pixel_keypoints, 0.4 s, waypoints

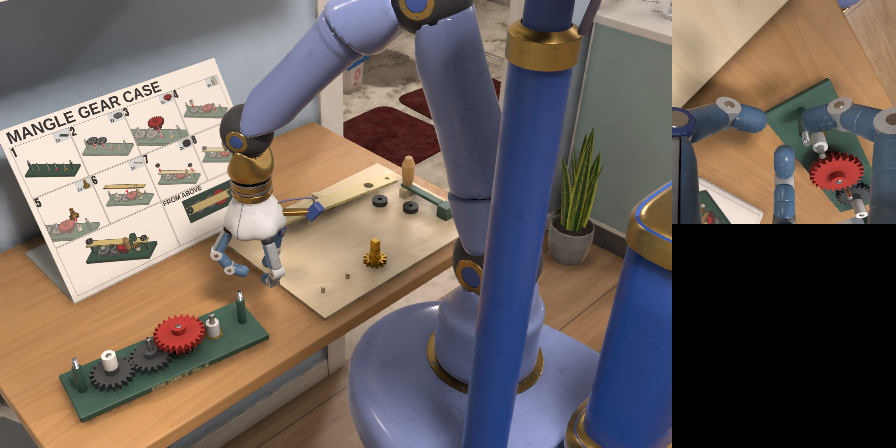R -119 78 1201, 1 82 57, -47 51 -72, 32, tips 0 -24 132, 21 12 132, -21 12 132. Base. Camera 843, -1 -82 -58

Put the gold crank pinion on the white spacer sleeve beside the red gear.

R511424567518506560504527566t500500500i500500500m500500500 B500500500
